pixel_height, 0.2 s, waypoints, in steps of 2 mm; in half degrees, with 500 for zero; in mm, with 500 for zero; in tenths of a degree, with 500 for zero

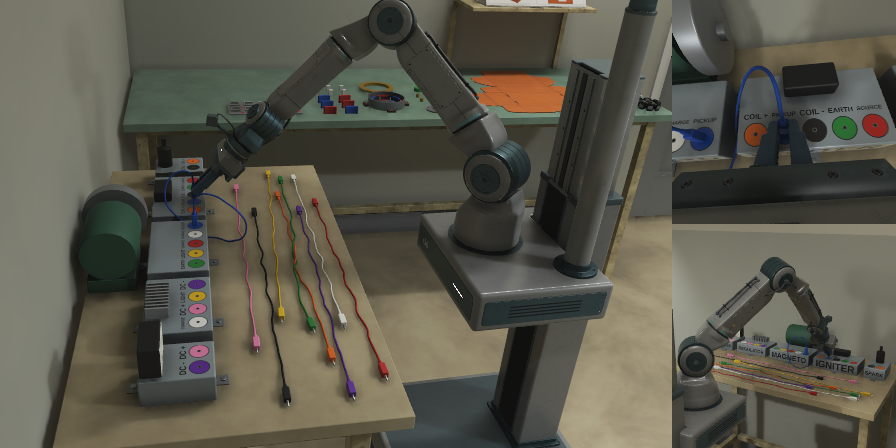R -285 694 1430, -68 72 -13, -19 0 98, 11. Base. Camera 1580, 2 48 88, 100 -5 0

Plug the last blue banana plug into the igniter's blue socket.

R197190439500500500489 B500500500
